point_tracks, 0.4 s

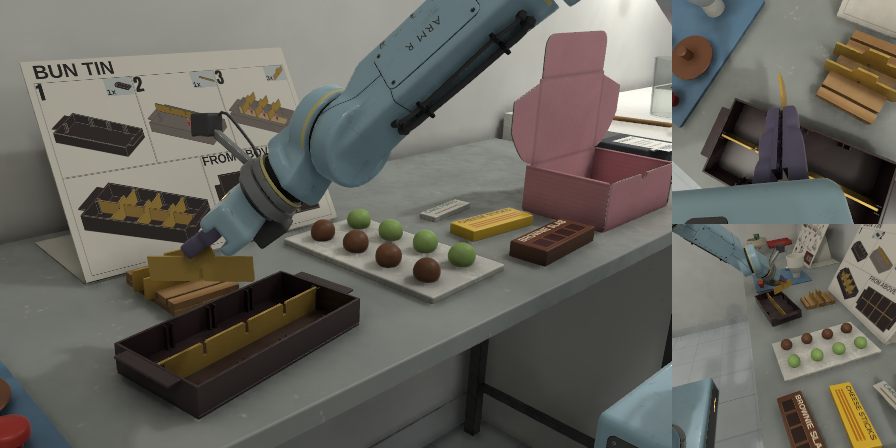R -145 20 719, -78 54 31, 14 -33 93, 2. Camera 369, 2 -94 -33
0: (283.2, 177.7, 0.681)
1: (192.3, 246.4, 0.709)
2: (199.1, 238.9, 0.729)

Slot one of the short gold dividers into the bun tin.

0: (279.6, 201.5, 0.628)
1: (191.1, 260.1, 0.682)
2: (203.0, 253.2, 0.699)
